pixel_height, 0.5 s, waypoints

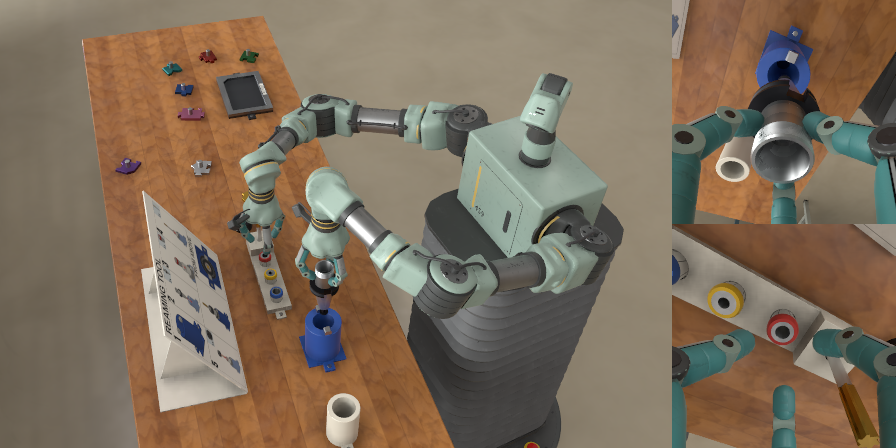R -132 1412 1320, 0 100 0, -27 0 96, 48, tips 0 -32 147, 28 16 147, -28 16 146. L 16 1241 1071, 0 100 0, 35 0 94, 32, tips 0 24 145, 22 -12 146, -21 -12 146. Base. Camera 1510, 2 71 70, 100 -3 0

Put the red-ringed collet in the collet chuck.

R263239099500500500485t500503500i498499501m502498501 L324294198500498500485t500469481i460522468m539521469 B500500500
